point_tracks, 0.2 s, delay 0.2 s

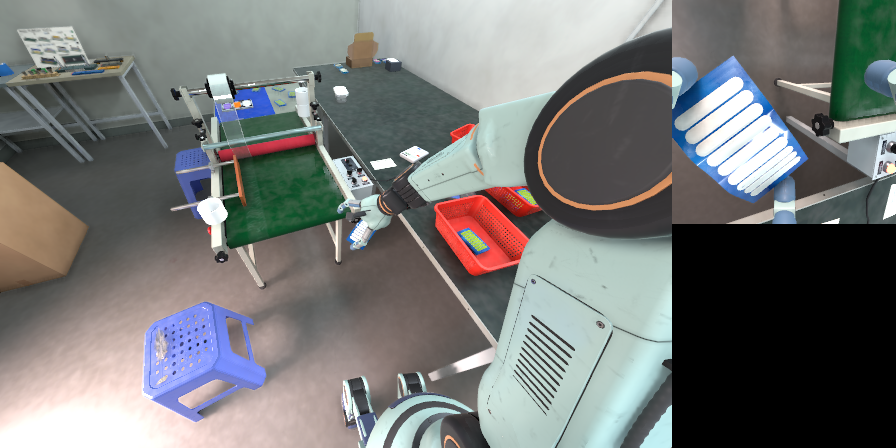R 62 4 682, -41 34 85, 14 -89 43, 117, tips 0 -68 147, 56 32 147, -58 34 147. Base. Head -7 50. Camera 734, 0 -64 -77
0: (378.3, 208.9, 0.580)
1: (353.0, 245.4, 0.652)
2: (357.7, 204.9, 0.711)
3: (0.000, -0.068, 0.147)
4: (0.056, 0.032, 0.147)
5: (-0.058, 0.034, 0.147)
base: (0.000, 0.000, 0.000)
head: (-0.131, 0.873)

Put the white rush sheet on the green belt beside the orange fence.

0: (377.9, 208.7, 0.581)
1: (352.8, 245.1, 0.653)
2: (357.4, 204.9, 0.711)
5: (-0.057, 0.033, 0.147)
base: (0.110, 0.064, 0.005)
